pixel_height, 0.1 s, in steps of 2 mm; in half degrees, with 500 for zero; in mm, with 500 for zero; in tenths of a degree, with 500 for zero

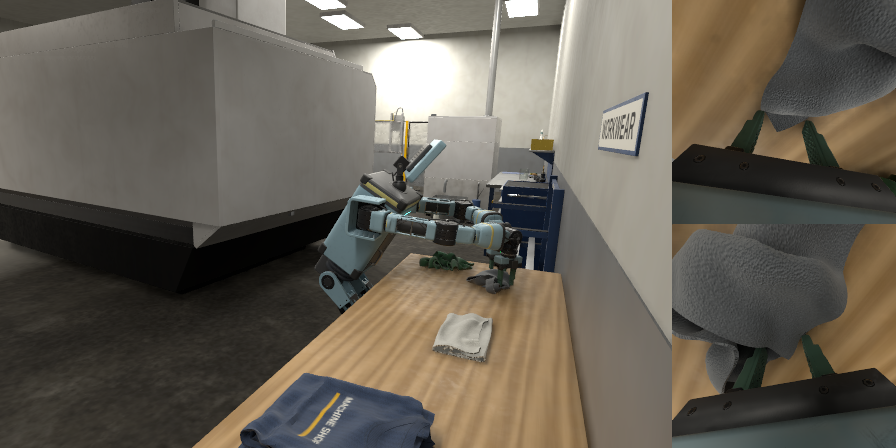R 756 620 1784, -1 100 -1, 95 1 31, 49. L 794 633 1977, 1 100 0, -100 1 -8, 54. Base. Camera 1449, 0 20 98, 100 -2 0

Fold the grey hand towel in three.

R505282414500500500503 L497271408 B500500500
